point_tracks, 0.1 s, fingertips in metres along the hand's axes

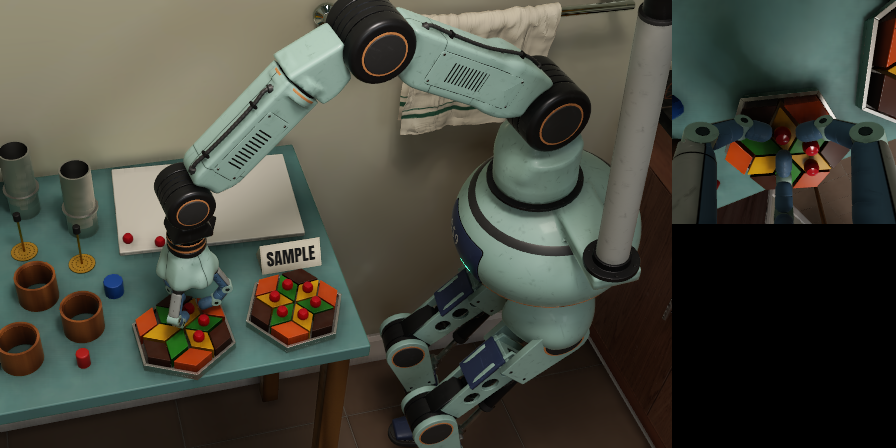R -237 138 1560, -8 71 70, 70 54 -46, 28, tips 0 -22 132, 19 11 132, -19 11 133. Base. Camera 1248, 8 -71 -70
0: (186.3, 257.5, 1.476)
1: (179.1, 299.5, 1.571)
2: (197.8, 316.8, 1.549)
3 thumb: (0.000, -0.022, 0.132)
4 index: (0.019, 0.011, 0.132)
5 middle: (-0.019, 0.011, 0.133)
base: (0.000, 0.000, 0.000)

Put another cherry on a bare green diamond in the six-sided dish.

0: (186.0, 247.3, 1.470)
1: (178.4, 289.8, 1.565)
2: (198.0, 307.8, 1.542)
3 thumb: (0.000, -0.024, 0.132)
4 index: (0.020, 0.011, 0.132)
5 middle: (-0.020, 0.012, 0.133)
